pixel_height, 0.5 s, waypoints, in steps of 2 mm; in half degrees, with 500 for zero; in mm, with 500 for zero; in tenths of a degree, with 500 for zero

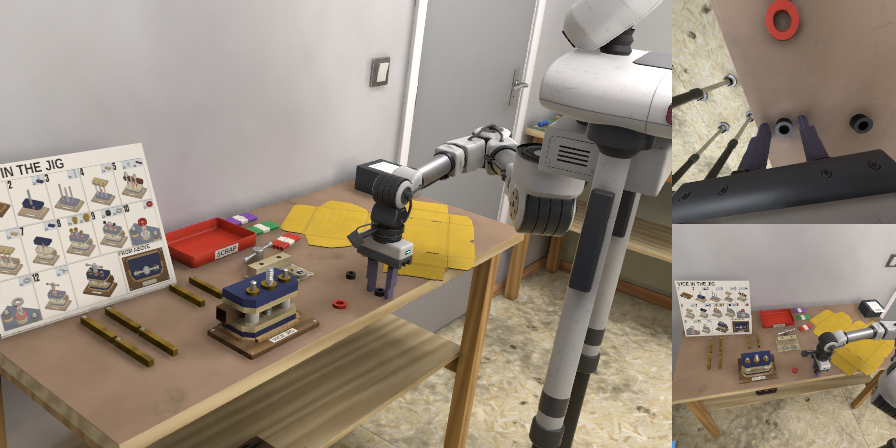R 156 714 1440, 0 100 0, -76 0 65, 36. Base. Camera 1547, 3 37 93, 100 -9 0

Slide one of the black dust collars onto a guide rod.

R379288416500500500464
